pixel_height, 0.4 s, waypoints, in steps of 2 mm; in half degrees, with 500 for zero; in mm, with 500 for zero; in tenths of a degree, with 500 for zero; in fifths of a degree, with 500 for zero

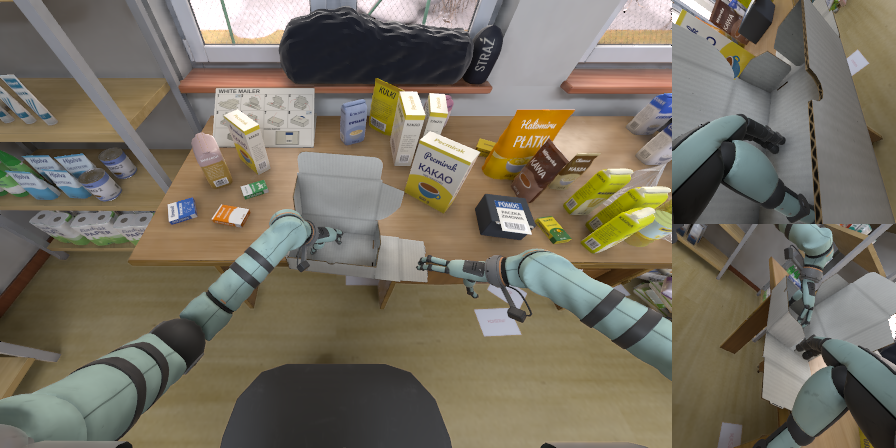R 266 578 254, -13 99 8, -87 -15 47, 81, tips 12 -31 89, 18 110 90, 3 110 91. L -32 624 384, -9 98 16, -88 0 -48, 71, tips 9 0 106, 17 -85 106, 3 -82 105. Base. Head 0 48. Camera 1397, 0 80 60, 100 0 0

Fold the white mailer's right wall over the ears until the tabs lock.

R458298391507517513500i499500499m500500499 L324248381499500501509t504507499i501498500m500495501 B500500500
